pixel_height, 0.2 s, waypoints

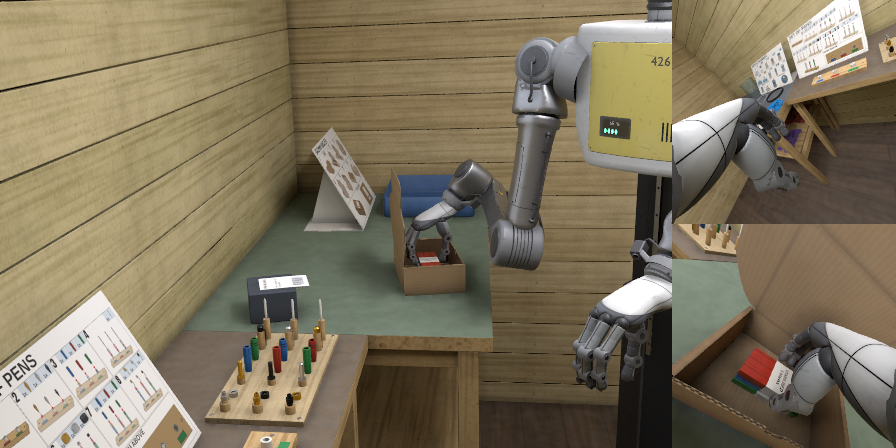R 207 661 1959, -3 100 0, -100 -3 -4, 55, tips 13 15 134, 25 86 136, 7 86 135, -11 87 131. L 354 526 1021, -17 98 -9, 85 20 48, 61, tips 12 -12 134, 25 -89 135, 7 -90 135, -11 -90 131. Base. Camera 720, -1 27 96, 100 5 0

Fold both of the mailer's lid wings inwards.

R428247084500500499501t499499501i500500500r500500500 L608373195499500501501t500500500i500500500m500499500r500500500 B500500500
